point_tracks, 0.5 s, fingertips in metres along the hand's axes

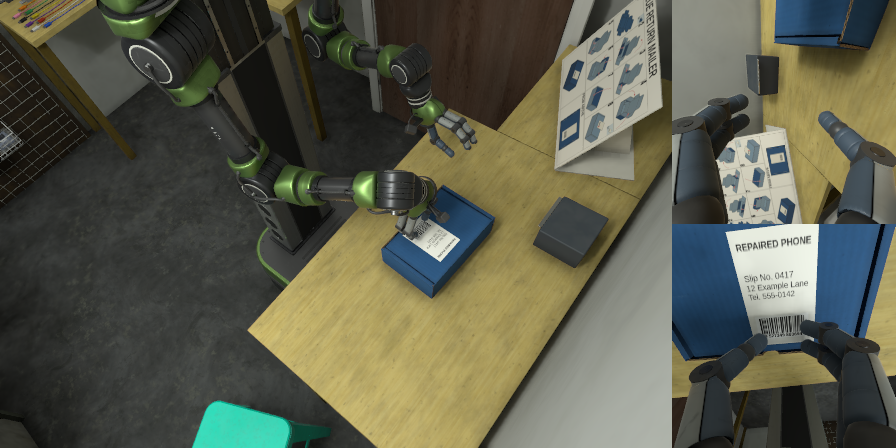R 197 -1 1130, 14 50 85, -69 67 -28, 35, tips 0 -27 145, 12 25 147, -12 25 146. L 304 -191 1166, 68 73 9, -26 12 96, 75, tips 0 47 145, 12 -45 146, -12 -45 147. Base. Camera 1913, -14 -50 -86
0: (417.3, 195.0, 1.028)
1: (424.2, 214.9, 1.138)
2: (409.6, 230.2, 1.123)
3 thumb: (0.000, -0.027, 0.145)
4 index: (0.012, 0.025, 0.147)
5 middle: (-0.012, 0.025, 0.146)
10: (425.7, 109.3, 1.155)
11: (448.3, 150.9, 1.211)
12: (467.9, 140.1, 1.121)
13 thumb: (0.000, 0.047, 0.145)
14 index: (0.012, -0.045, 0.146)
15 middle: (-0.012, -0.045, 0.147)
base: (0.000, 0.000, 0.000)

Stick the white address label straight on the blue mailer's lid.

0: (414.6, 193.2, 1.014)
1: (422.6, 213.6, 1.124)
2: (407.1, 229.8, 1.108)
3 thumb: (0.000, -0.029, 0.145)
4 index: (0.012, 0.028, 0.147)
5 middle: (-0.012, 0.028, 0.146)
10: (425.7, 109.5, 1.155)
11: (448.3, 151.1, 1.212)
12: (467.9, 140.3, 1.121)
